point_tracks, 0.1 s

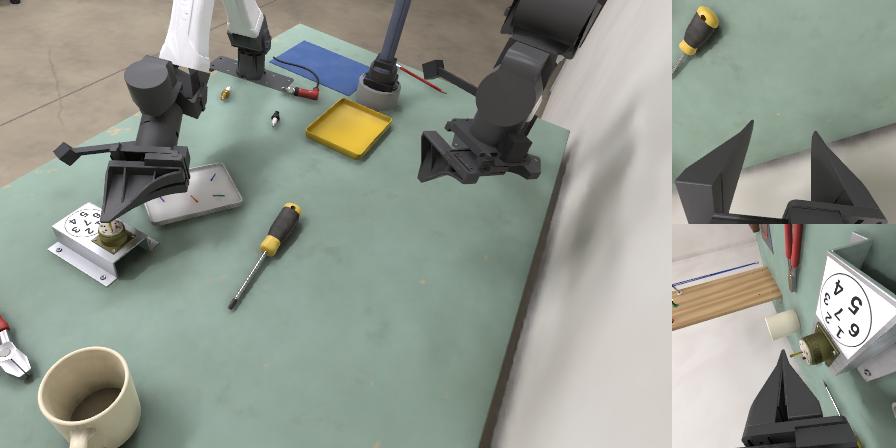R -305 -12 601, 4 86 -51, -11 51 85, 0. L 157 -74 649, -22 73 65, 90 -10 42, 75. Camera 555, 15 -68 -71
0: (123.9, 144.5, 0.662)
1: (103.5, 210.1, 0.592)
2: (108.3, 218.0, 0.609)
10: (479.9, 95.5, 0.572)
11: (469.6, 170.1, 0.669)
12: (416.7, 173.3, 0.629)

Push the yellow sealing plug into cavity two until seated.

0: (124.7, 146.3, 0.664)
1: (105.2, 211.4, 0.594)
2: (109.1, 219.3, 0.611)
10: (479.8, 95.4, 0.572)
11: (469.5, 170.0, 0.669)
12: (416.7, 173.1, 0.629)
